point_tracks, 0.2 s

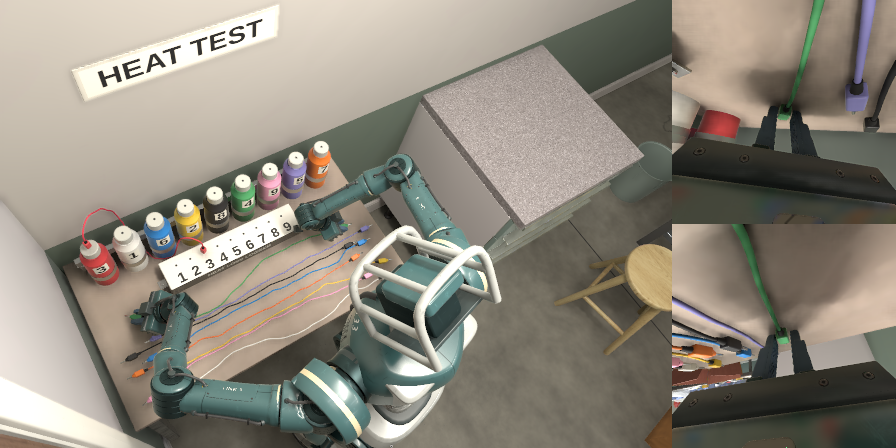R 19 5 1722, 49 12 86, -40 -85 35, 19. L -553 259 1503, -78 22 59, -10 88 -46, 19. Base. Camera 1545, 15 -44 -89
0: (321.7, 219.8, 1.618)
1: (343.4, 229.8, 1.715)
2: (338.6, 219.5, 1.729)
10: (161.8, 310.7, 1.432)
11: (134.6, 322.6, 1.494)
12: (138.4, 309.3, 1.512)
base: (0.000, 0.000, 0.000)

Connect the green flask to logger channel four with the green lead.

0: (321.5, 220.4, 1.622)
1: (343.2, 230.3, 1.719)
2: (338.3, 220.0, 1.732)
10: (162.1, 311.2, 1.436)
11: (134.9, 323.0, 1.498)
12: (138.6, 309.7, 1.516)
